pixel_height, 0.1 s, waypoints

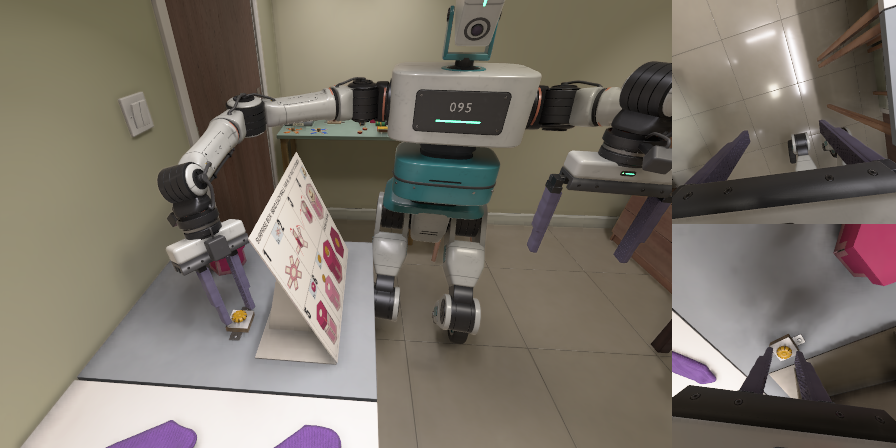R -197 475 423, 24 94 -23, 69 0 73, 41. L 417 341 437, 0 100 0, -98 0 22, 128. Base. Camera 512, -1 55 84, 100 1 0

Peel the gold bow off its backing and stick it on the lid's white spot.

R237311033500501499500 L576247172 B500500500
